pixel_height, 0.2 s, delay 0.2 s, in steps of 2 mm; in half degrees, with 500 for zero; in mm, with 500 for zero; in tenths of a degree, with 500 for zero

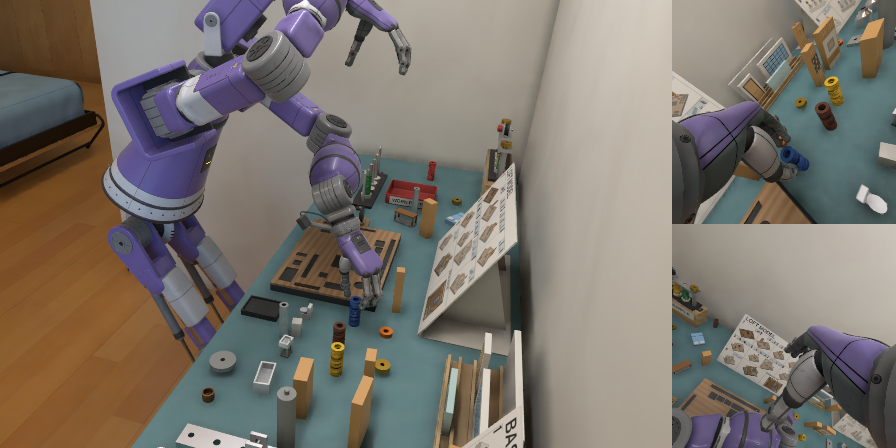R 99 248 1188, 0 100 0, 96 0 -27, 96, tips 15 -12 123, 21 106 124, 4 106 125, -13 107 122. L 81 682 953, -1 100 1, -70 -1 71, 36, tips 15 -21 125, 24 -72 125, 6 -73 126, -10 -40 66. Base. Camera 1552, 3 47 88, 100 -6 0

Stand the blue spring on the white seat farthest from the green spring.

R375063652 L355304424500500500499t500500500i500500500r500500500 B500500500
